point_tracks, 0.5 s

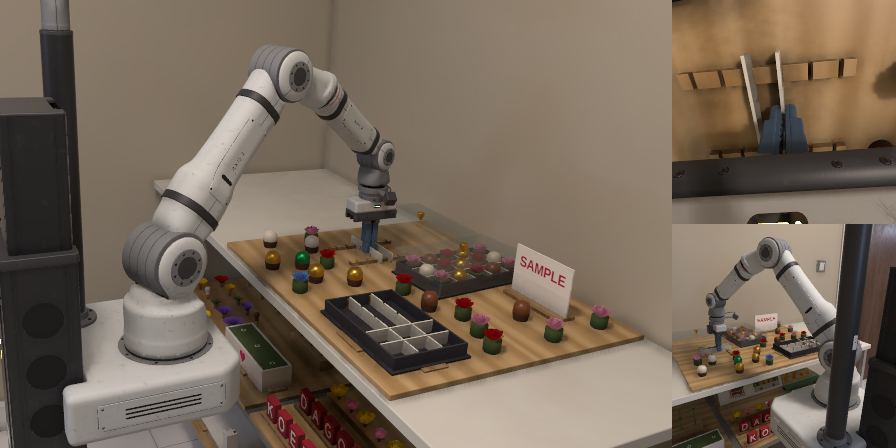R 76 53 1743, -6 95 32, -88 10 -46, 3. Base. Camera 1404, 6 -95 -31
0: (371.3, 196.8, 1.705)
1: (371.6, 245.2, 1.748)
2: (363.3, 246.3, 1.738)
base: (0.000, 0.000, 0.000)

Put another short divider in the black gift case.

0: (372.2, 187.8, 1.693)
1: (372.0, 236.8, 1.736)
2: (364.6, 237.7, 1.727)
